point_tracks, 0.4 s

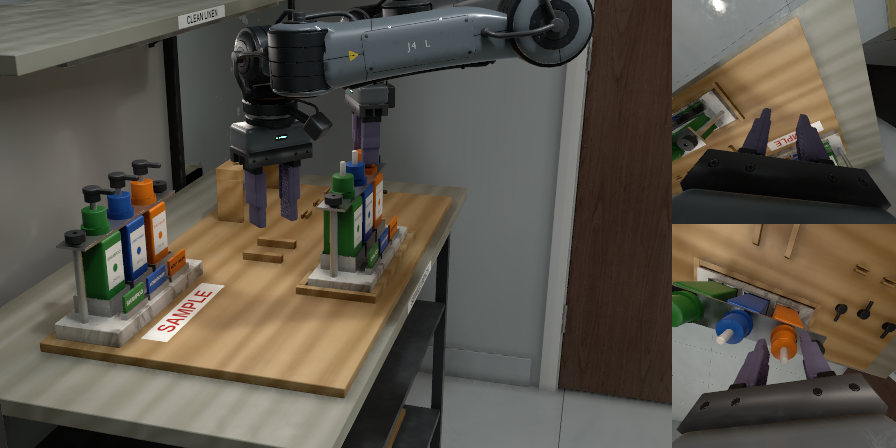R 50 -120 1482, 0 94 34, -23 -33 91, 44. L -82 -14 1154, 1 94 34, -82 20 -53, 37. Base. Camera 580, 0 -94 -34
0: (365.3, 81.4, 1.441)
1: (369.8, 157.1, 1.453)
2: (359.8, 147.2, 1.512)
10: (269.7, 122.8, 1.114)
11: (253.6, 216.2, 1.139)
12: (290.9, 208.0, 1.169)
base: (0.000, 0.000, 0.000)

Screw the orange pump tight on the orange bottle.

0: (365.4, 81.5, 1.442)
1: (382.2, 154.4, 1.468)
2: (347.7, 150.0, 1.496)
10: (269.7, 122.7, 1.114)
11: (253.7, 216.1, 1.139)
12: (290.9, 207.9, 1.170)
